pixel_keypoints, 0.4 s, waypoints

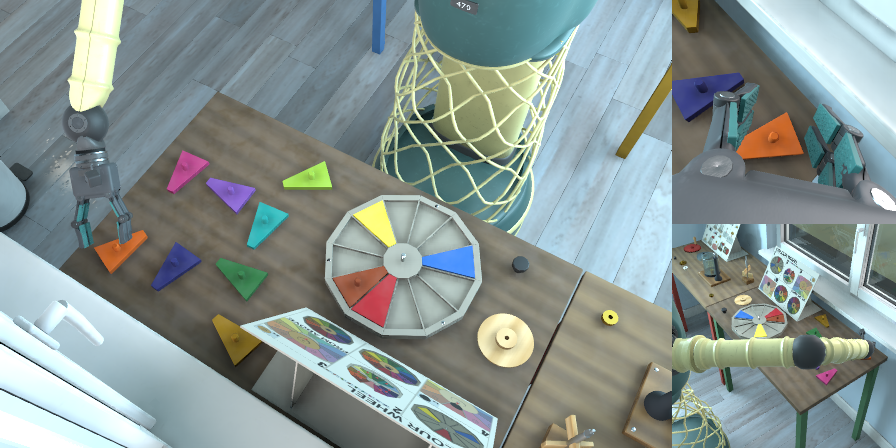R -471 26 1255, 11 98 17, -99 11 -2, 67. Camera 1977, -4 -48 -88

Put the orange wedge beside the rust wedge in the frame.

R262434507288518507257523507
